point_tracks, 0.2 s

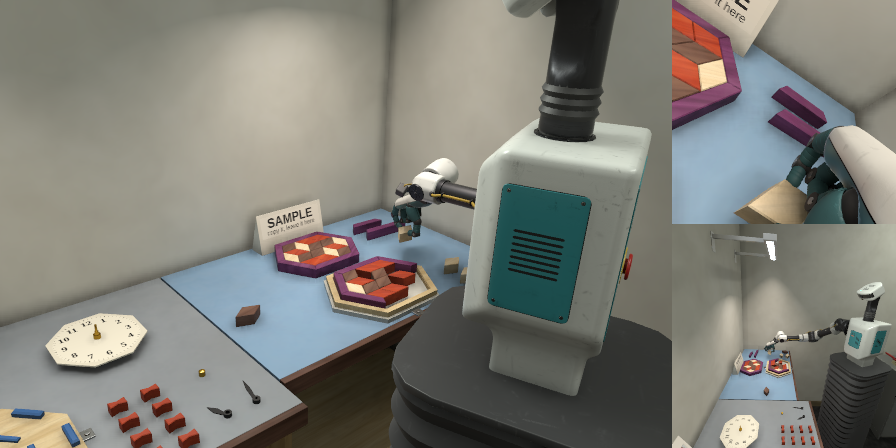R 188 26 1611, -2 92 40, -49 -36 79, 19, tips 17 23 107, 17 69 108, 6 45 63, -10 42 56, -22 42 51. Base. Camera 730, 2 -92 -39
0: (407.0, 191.0, 1.563)
1: (408.5, 235.2, 1.595)
2: (400.0, 229.8, 1.627)
3: (0.017, 0.023, 0.107)
4: (0.017, 0.069, 0.108)
5: (0.006, 0.045, 0.063)
6: (-0.010, 0.042, 0.056)
7: (-0.022, 0.042, 0.051)
base: (0.000, 0.000, 0.000)

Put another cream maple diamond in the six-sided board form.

0: (399.0, 194.4, 1.526)
1: (399.7, 238.4, 1.565)
2: (392.5, 235.5, 1.581)
3: (0.017, 0.028, 0.105)
4: (0.018, 0.061, 0.105)
5: (0.007, 0.044, 0.063)
6: (-0.011, 0.042, 0.056)
